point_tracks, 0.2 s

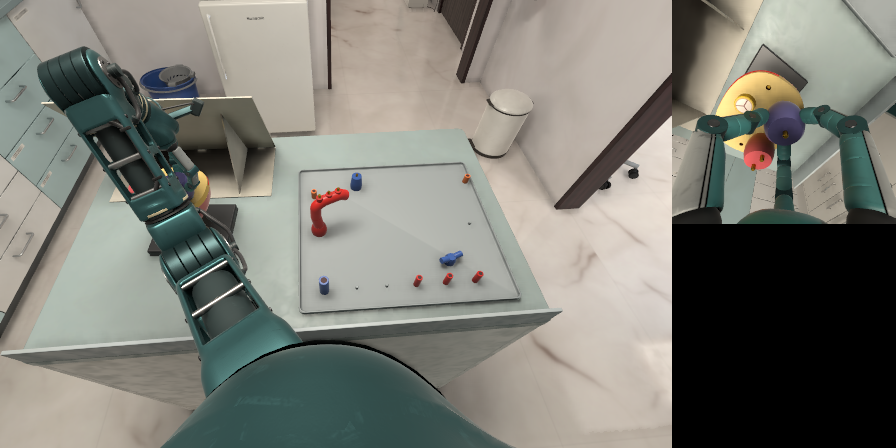R -306 -82 610, 3 61 79, 14 78 -61, 42, tips 0 -28 151, 25 15 151, -26 15 152. Base. Head -5 54. Camera 1506, 0 -58 -81
0: (143.0, 126.4, 0.515)
1: (177.5, 169.0, 0.629)
2: (171.9, 191.7, 0.591)
3: (0.000, -0.028, 0.151)
4: (0.025, 0.015, 0.151)
5: (-0.026, 0.015, 0.152)
base: (0.000, 0.000, 0.000)
head: (-0.086, 0.951)

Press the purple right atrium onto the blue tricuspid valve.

0: (144.4, 129.1, 0.519)
1: (177.7, 173.6, 0.628)
2: (173.6, 190.8, 0.599)
3: (0.000, -0.006, 0.141)
4: (-0.006, 0.001, 0.134)
5: (0.006, -0.003, 0.132)
head: (-0.083, 0.951)
